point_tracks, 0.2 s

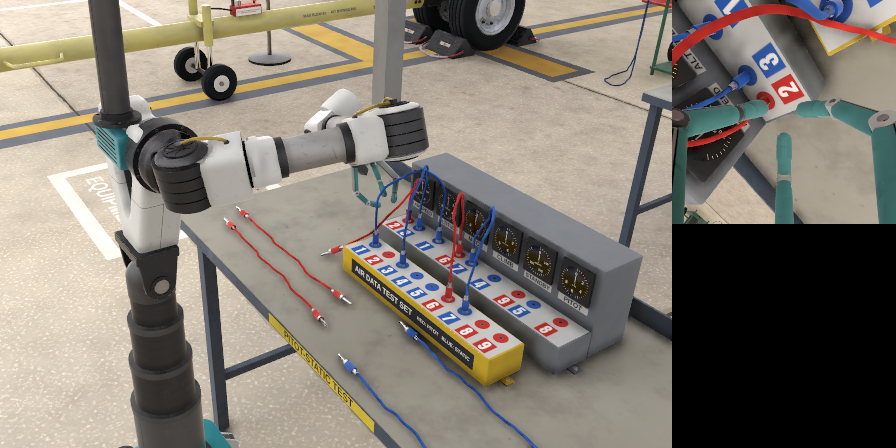R 123 -64 1871, 37 67 64, -82 -8 56, 30, tips 0 -24 200, 18 10 199, -17 10 199. Base. Camera 1020, 1 -87 -49
0: (367.0, 163.3, 1.794)
1: (391.9, 198.2, 1.857)
2: (375.0, 197.0, 1.885)
3: (0.000, -0.024, 0.200)
4: (0.018, 0.010, 0.199)
5: (-0.017, 0.010, 0.199)
base: (0.000, 0.000, 0.000)

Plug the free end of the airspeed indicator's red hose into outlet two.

0: (348.5, 157.6, 1.753)
1: (372.5, 194.6, 1.816)
2: (357.1, 191.7, 1.845)
3: (0.000, -0.020, 0.200)
4: (0.017, 0.010, 0.199)
